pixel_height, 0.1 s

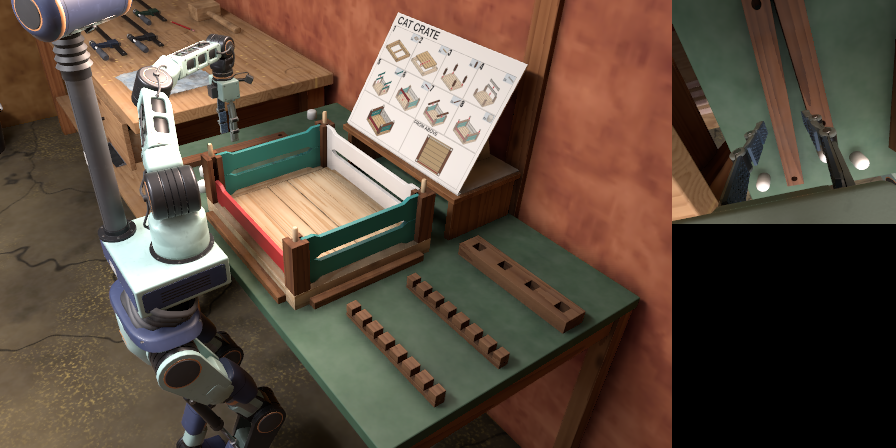R -347 913 1788, 0 100 -2, 58 -2 -82, 62. Base. Camera 1001, 0 58 81, 100 0 0

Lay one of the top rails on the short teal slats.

R229135065502508500500 B500500500
